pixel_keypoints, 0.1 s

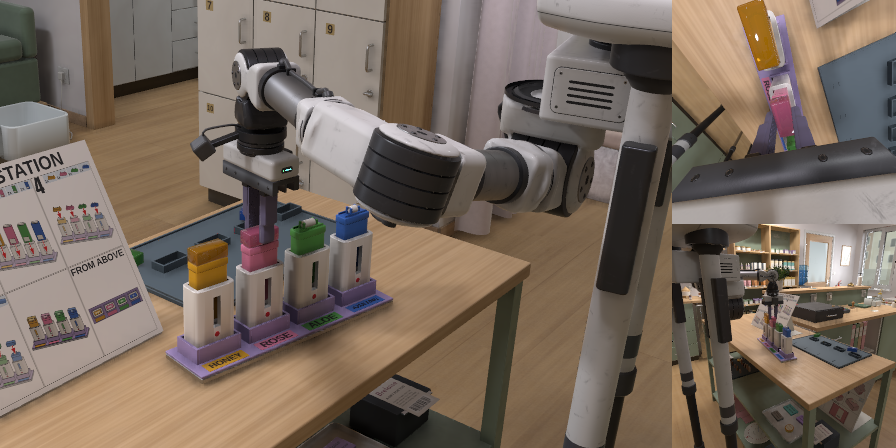R -107 9 1317, -4 92 40, -67 -32 67, 22. Base. Camera 702, 5 -92 -39

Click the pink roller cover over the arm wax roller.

R424389500428513506419506495 B500500500
